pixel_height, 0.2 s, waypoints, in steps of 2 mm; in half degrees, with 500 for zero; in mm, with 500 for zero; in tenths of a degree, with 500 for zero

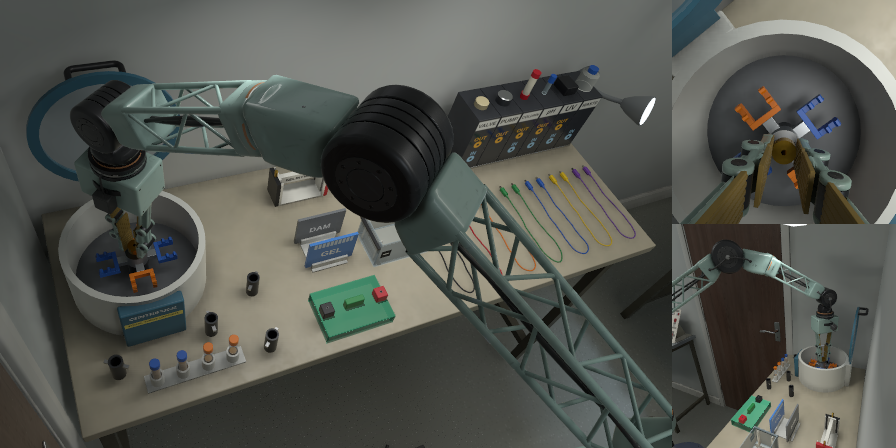R -237 1009 668, 0 100 0, 93 0 -37, 26. Base. Camera 1997, 13 79 60, 99 -16 0

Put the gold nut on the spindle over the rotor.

R133242493500542500491 B500500500
